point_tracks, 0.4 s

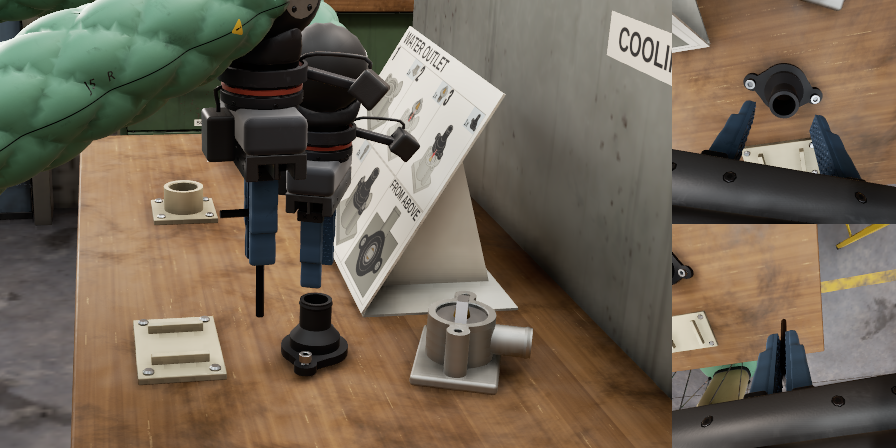R -61 18 894, -3 94 34, 27 34 -90, 6. L -19 42 1157, -3 94 34, -18 33 -93, 56. Base. Camera 543, 4 -94 -34
0: (260.8, 100.6, 0.853)
1: (256.0, 239.7, 0.906)
2: (262.4, 251.1, 0.883)
10: (319.8, 152.9, 1.116)
11: (309.1, 276.6, 1.122)
12: (323.6, 250.4, 1.192)
base: (0.000, 0.000, 0.000)

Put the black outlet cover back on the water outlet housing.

0: (261.1, 100.5, 0.853)
1: (257.0, 240.8, 0.903)
2: (262.0, 249.7, 0.885)
10: (318.5, 193.3, 1.131)
11: (307.5, 315.1, 1.136)
12: (322.5, 287.0, 1.207)
